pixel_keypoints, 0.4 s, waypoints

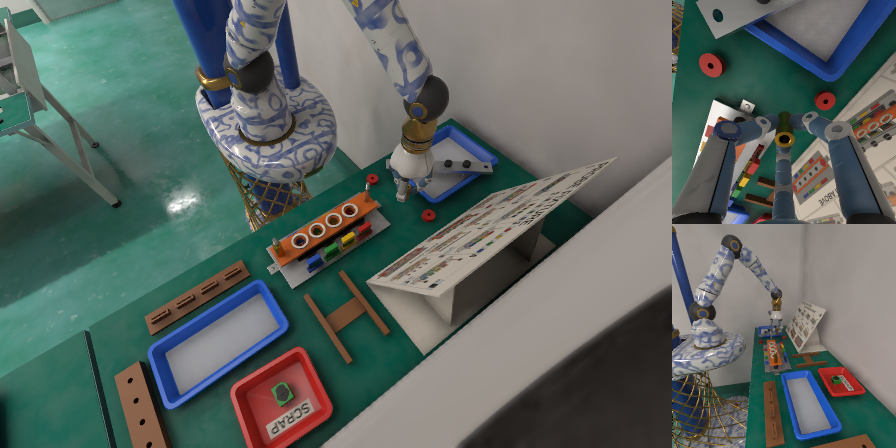R 166 -80 736, 6 52 85, 57 69 -46, 14, tips 0 -15 146, 14 8 146, -13 7 145. Base. Camera 678, -5 -53 -85

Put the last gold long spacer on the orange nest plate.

R544357408536416418543425426t500506498i491494496m509496496 B500500500
